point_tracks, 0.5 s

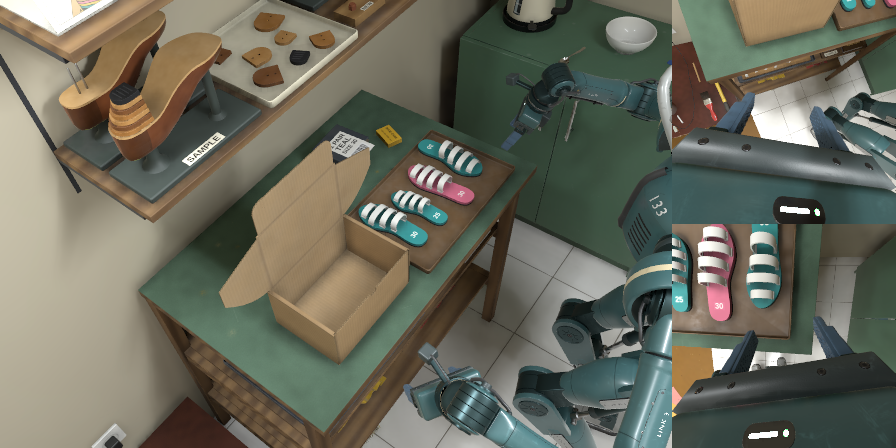R 449 -231 1601, -28 48 83, 41 -72 55, 78. L 172 285 1124, -14 6 99, 93 -32 15, 78. Base. Camera 1250, -9 -63 -77
0: (536.1, 103.3, 1.501)
1: (505.3, 145.5, 1.574)
2: (515.0, 120.9, 1.628)
10: (452.2, 395.0, 1.005)
11: (455.1, 371.3, 1.131)
12: (405.5, 391.0, 1.116)
base: (0.000, 0.000, 0.000)

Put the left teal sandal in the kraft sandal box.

0: (535.8, 103.4, 1.501)
1: (505.1, 145.7, 1.574)
2: (514.8, 120.9, 1.628)
10: (451.9, 395.5, 1.005)
11: (454.9, 371.7, 1.131)
12: (405.3, 391.4, 1.116)
base: (0.107, 0.070, -0.124)
